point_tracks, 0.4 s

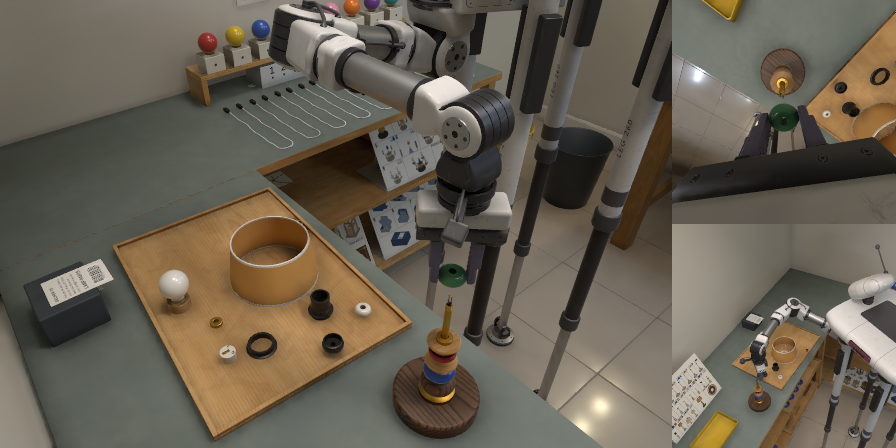R 159 66 715, 2 79 61, -100 -4 8, 38. Base. Camera 762, -3 -79 -61
0: (462.6, 199.5, 0.642)
1: (473.3, 272.5, 0.713)
2: (429.9, 270.7, 0.718)
base: (0.000, 0.000, 0.000)

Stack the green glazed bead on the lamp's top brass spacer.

0: (462.0, 210.5, 0.633)
1: (470.7, 283.3, 0.704)
2: (431.2, 281.5, 0.708)
